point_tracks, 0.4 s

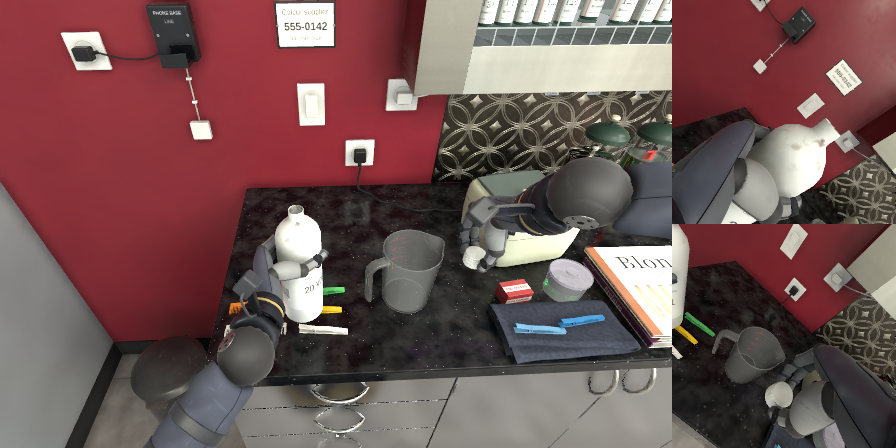R 222 49 582, -1 75 66, -19 -65 74, 23, tips 14 27 125, 24 66 125, 6 65 125, -10 43 56, -22 42 51. L -48 34 642, 72 -40 57, 69 46 -56, 61, tips 12 -14 123, 22 -95 127, 4 -83 125, -12 -90 122, -27 -98 106. Camera 1577, 0 -76 -65
0: (498.5, 192.9, 0.504)
1: (482.1, 264.4, 0.566)
2: (469.1, 244.9, 0.598)
3: (0.014, 0.027, 0.125)
4: (0.024, 0.066, 0.125)
5: (0.006, 0.065, 0.125)
6: (-0.010, 0.043, 0.056)
7: (-0.022, 0.042, 0.051)
10: (248.4, 275.8, 0.574)
11: (322.9, 254.6, 0.619)
12: (292.8, 231.8, 0.664)
13: (0.012, -0.014, 0.123)
14: (0.022, -0.095, 0.127)
15: (0.004, -0.083, 0.125)
16: (-0.012, -0.090, 0.122)
17: (-0.027, -0.098, 0.106)

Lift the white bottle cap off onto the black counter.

0: (499.8, 242.8, 0.569)
1: (482.8, 299.0, 0.636)
2: (477.4, 286.2, 0.658)
3: (0.017, 0.046, 0.120)
4: (0.023, 0.057, 0.123)
5: (0.006, 0.057, 0.123)
7: (-0.021, 0.042, 0.051)
10: (223.8, 246.4, 0.624)
11: (287.1, 220.8, 0.685)
12: (262.4, 207.9, 0.716)
13: (0.011, -0.059, 0.108)
14: (0.022, -0.079, 0.129)
15: (0.005, -0.072, 0.123)
16: (-0.012, -0.087, 0.122)
17: (-0.024, -0.091, 0.109)
